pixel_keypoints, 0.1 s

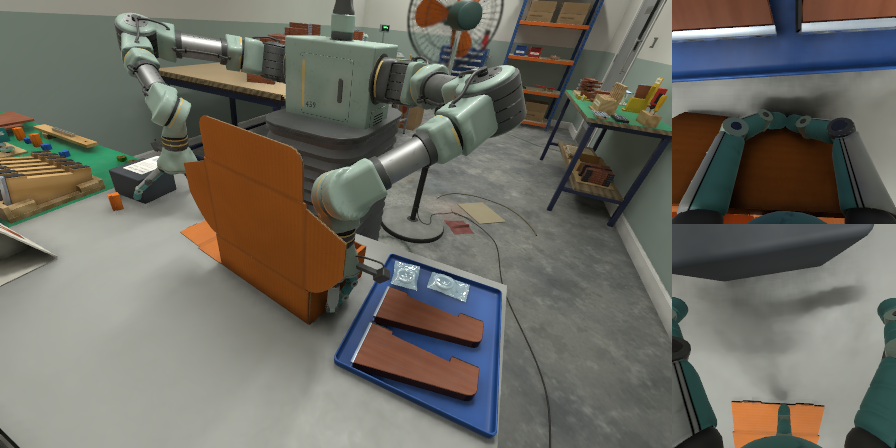R -429 -78 885, -18 79 59, 88 -14 45, 142, tips 0 -104 131, 89 52 133, -90 52 132. L -12 153 619, -9 84 53, 3 54 -84, 6, tips 0 11 142, 9 0 142, -11 -8 140. Base. Camera 476, 8 -83 -55

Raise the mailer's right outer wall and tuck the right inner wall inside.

R342407510315470510378460507i501501499m500500500 L497554519493629524493617515t500499500i493499498m505504501 B500500500
